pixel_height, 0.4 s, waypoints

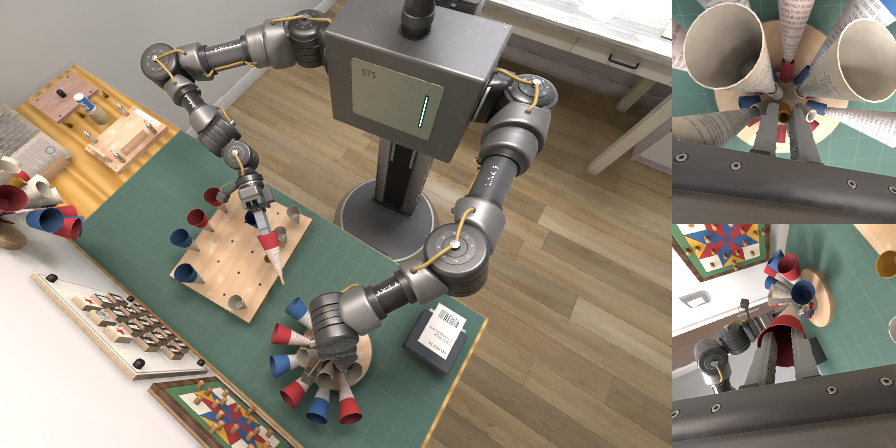R -221 712 284, 29 36 -88, -7 93 36, 18. L -63 843 26, -8 99 -6, -62 0 78, 14. Base. Camera 925, -6 91 40, 100 7 0

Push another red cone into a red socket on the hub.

R300256157498497506503 L333348082500500500495 B500500500
